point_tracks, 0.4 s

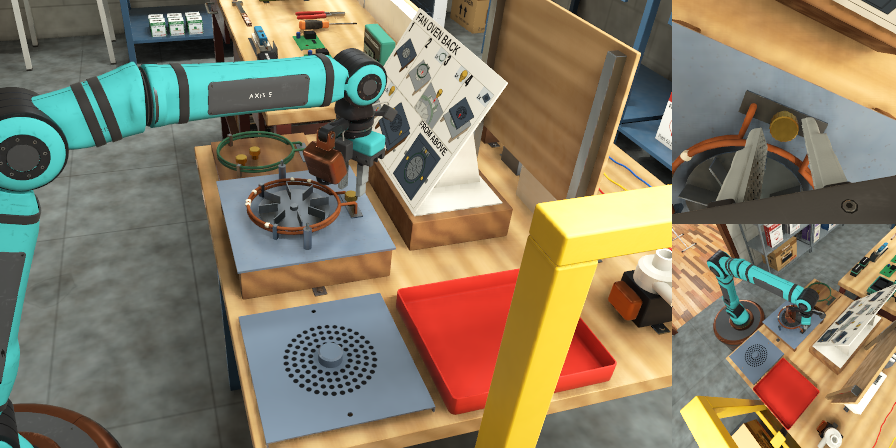R 31 -75 1266, -3 81 59, 79 38 -48, 32. Camera 1649, 3 -81 -59
0: (353.5, 129.5, 1.195)
1: (340.3, 180.0, 1.278)
2: (361.6, 189.2, 1.253)

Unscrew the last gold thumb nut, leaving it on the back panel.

0: (353.0, 137.8, 1.205)
1: (339.9, 187.4, 1.288)
2: (361.0, 196.7, 1.263)
